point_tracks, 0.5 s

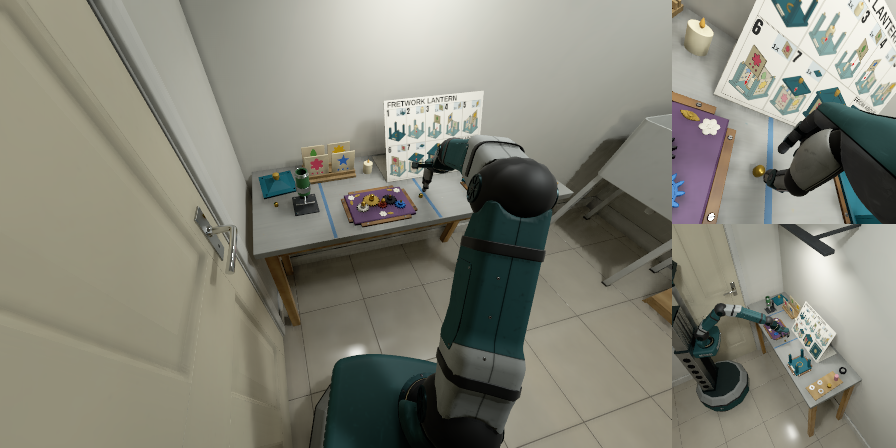R 328 -146 872, 0 66 75, 23 -73 64, 15, tips 15 26 124, 15 68 125, 6 43 74. Base. Head 8 49. Camera 622, 0 -66 -76
0: (433.9, 155.3, 0.782)
1: (423.6, 186.7, 0.861)
2: (423.5, 180.8, 0.883)
3: (0.015, 0.026, 0.124)
4: (0.015, 0.068, 0.125)
5: (0.006, 0.043, 0.074)
base: (0.000, 0.000, 0.000)
head: (0.133, 0.855)

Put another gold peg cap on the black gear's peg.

0: (433.1, 158.4, 0.790)
1: (423.1, 188.8, 0.871)
2: (423.0, 183.6, 0.890)
3: (0.015, 0.029, 0.124)
4: (0.015, 0.065, 0.125)
